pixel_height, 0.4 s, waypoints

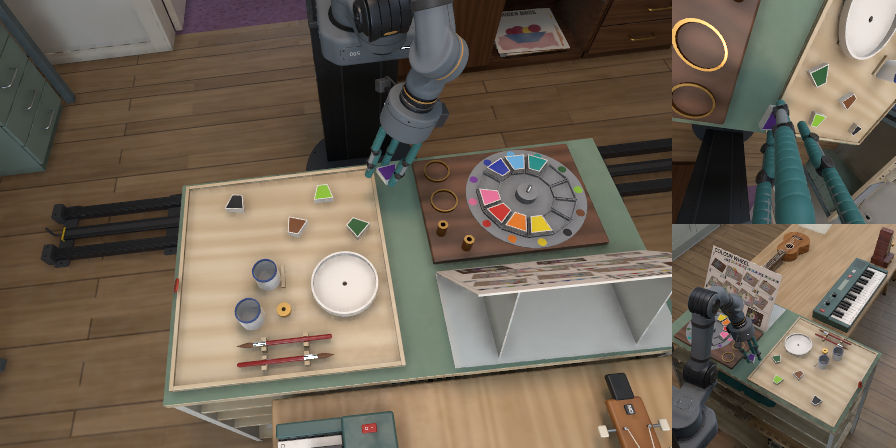R 46 793 581, -28 96 -5, -27 -13 -95, 44. Base. Camera 880, -6 87 50, 100 7 0

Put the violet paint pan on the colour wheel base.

R440168094500444498491 B500500500
